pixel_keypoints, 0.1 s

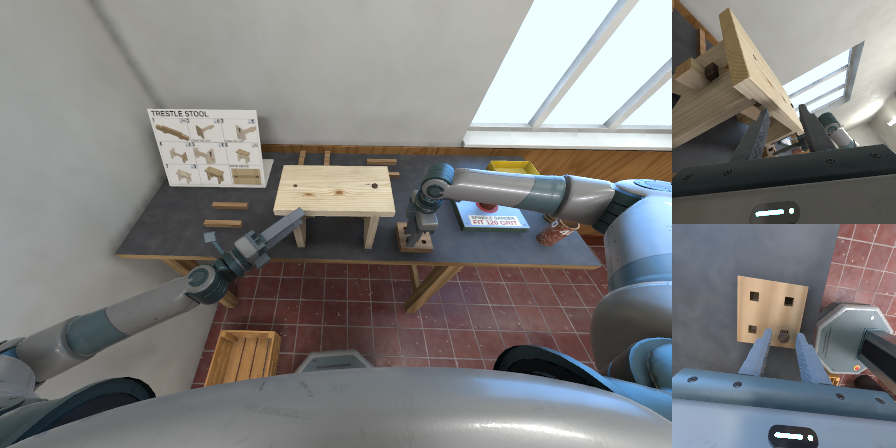R 251 46 763, 0 59 81, -3 81 -59, 40. L -102 -16 599, 70 -58 41, 25 -35 -90, 50. Base. Head -4 54. Camera 702, 0 -59 -81

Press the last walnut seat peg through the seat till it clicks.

R583486500572515485572522515 L424531500 B500500500
